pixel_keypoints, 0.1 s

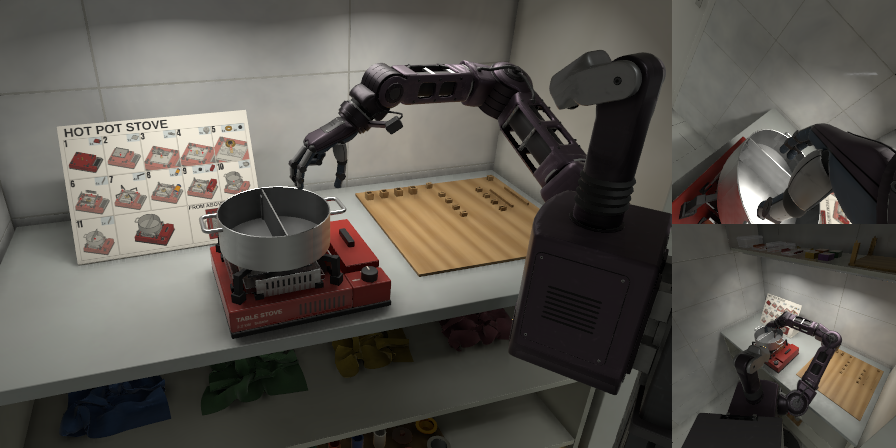R -30 -74 980, -16 89 43, -92 2 -39, 60, tips 12 3 105, 20 75 105, 5 76 105, -8 34 55, -18 33 50. Base. Camera 643, 1 -88 -47

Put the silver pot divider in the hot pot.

R500336496509436495469435497t500500500i500500500m500500500r500500500l500500500 B500500500
